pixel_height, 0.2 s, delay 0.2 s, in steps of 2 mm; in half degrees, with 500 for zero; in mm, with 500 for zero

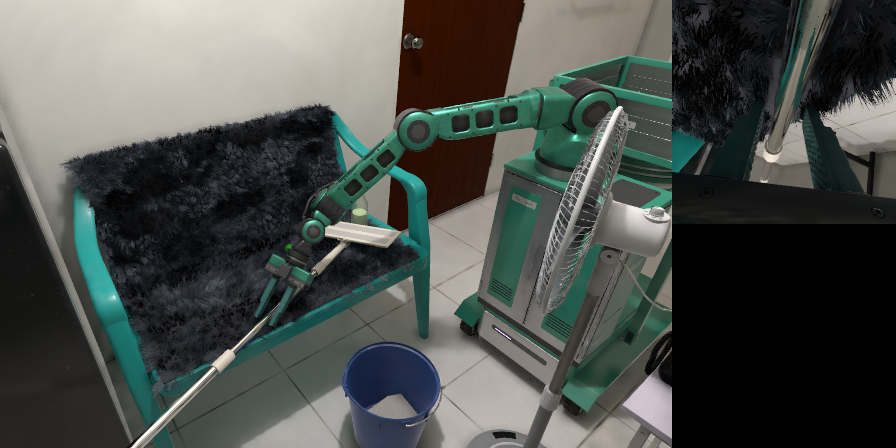R -192 883 910, -45 71 -54, 85 16 -50, 40. Camera 1331, 0 53 85, 100 0 0

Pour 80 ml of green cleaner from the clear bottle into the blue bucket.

R265316224500500500494
